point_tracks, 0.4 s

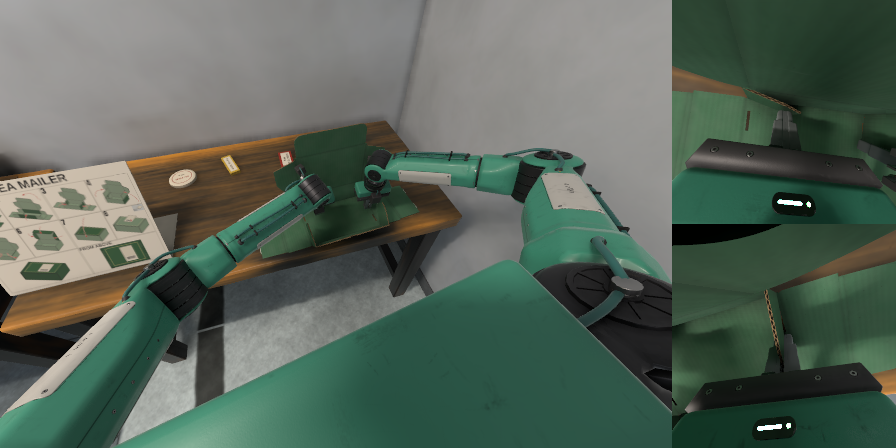R 115 -69 877, -5 47 88, 97 -19 15, 3. L -67 -66 835, -4 8 100, 95 -30 7, 0. Base. Head -24 52. Camera 1445, 0 -62 -79
0: (372.7, 183.8, 0.772)
1: (363.6, 204.5, 0.876)
2: (369.4, 203.4, 0.879)
10: (314.2, 197.4, 0.715)
11: (318.5, 203.0, 0.835)
12: (312.9, 204.7, 0.834)
base: (0.000, 0.000, 0.000)
head: (-0.417, 0.907)

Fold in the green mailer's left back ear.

0: (372.4, 187.1, 0.784)
1: (363.9, 207.4, 0.887)
2: (369.0, 206.4, 0.891)
10: (294.4, 192.2, 0.644)
11: (308.6, 201.5, 0.761)
12: (302.8, 204.0, 0.763)
head: (-0.415, 0.906)
